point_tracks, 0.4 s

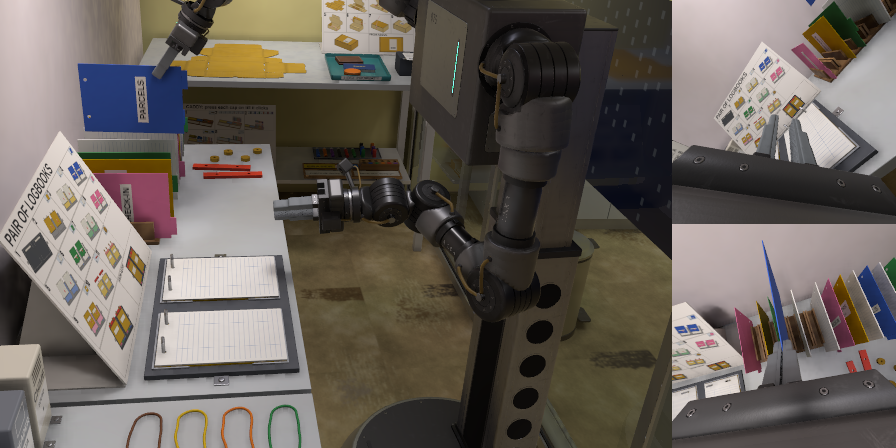R -367 -317 1545, -61 72 33, -6 -46 89, 1. L -107 -27 1418, -100 7 -5, 0 60 80, 17. Base. Camera 1616, 5 -89 -46
0: (190.0, 23.5, 1.505)
1: (157.7, 71.6, 1.536)
2: (159.2, 68.8, 1.554)
10: (341.7, 204.6, 1.424)
11: (279.6, 215.0, 1.433)
12: (278.4, 203.1, 1.404)
base: (0.000, 0.000, 0.000)

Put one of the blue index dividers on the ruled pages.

0: (201.8, 39.9, 1.430)
1: (167.5, 89.3, 1.464)
2: (169.6, 86.3, 1.482)
10: (327.4, 186.9, 1.427)
11: (265.7, 192.9, 1.443)
12: (263.9, 185.7, 1.408)
base: (0.000, 0.000, -0.001)
